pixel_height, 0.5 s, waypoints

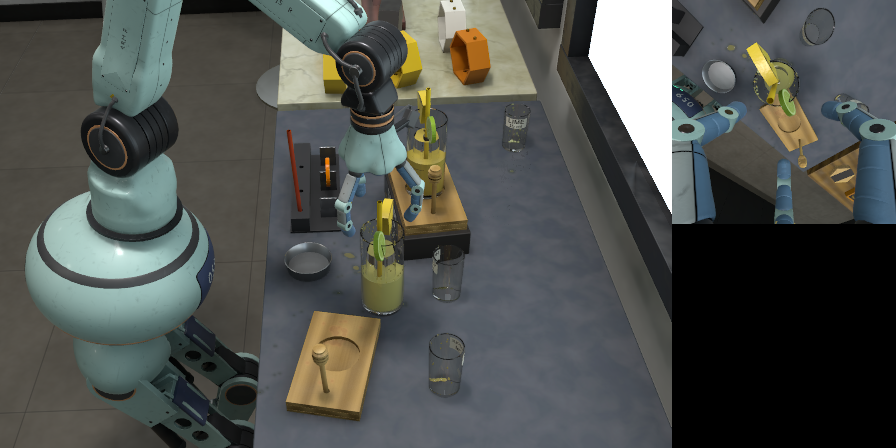R 26 769 977, 0 100 0, 33 0 -94, 91, tips 0 -54 146, 47 27 147, -46 27 147. Base. Camera 997, -2 63 78, 100 4 0

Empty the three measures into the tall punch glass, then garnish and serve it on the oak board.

R381187240501500500501t500500500i500500500m500500500 B500500500
